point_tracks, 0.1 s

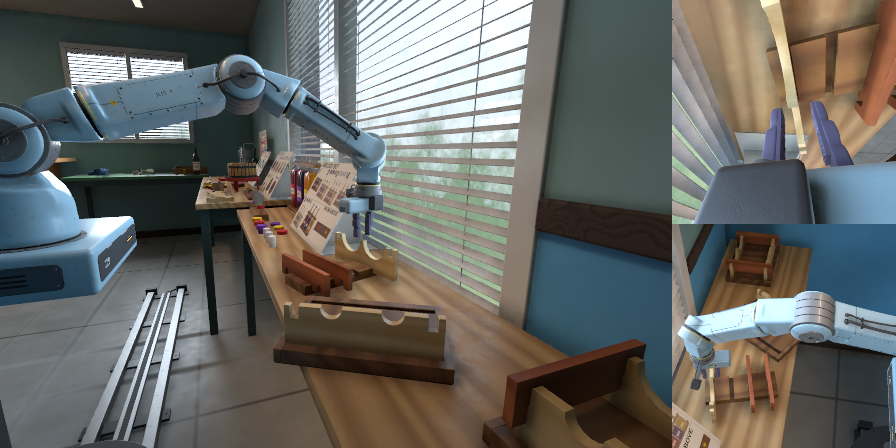R 79 17 866, 0 98 21, -80 12 -58, 28. Camera 1025, 0 -98 -21
0: (366.6, 182.7, 0.841)
1: (372.5, 228.3, 0.880)
2: (358.6, 230.8, 0.852)

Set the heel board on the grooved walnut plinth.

0: (366.5, 187.5, 0.843)
1: (372.4, 232.8, 0.882)
2: (358.6, 235.4, 0.855)
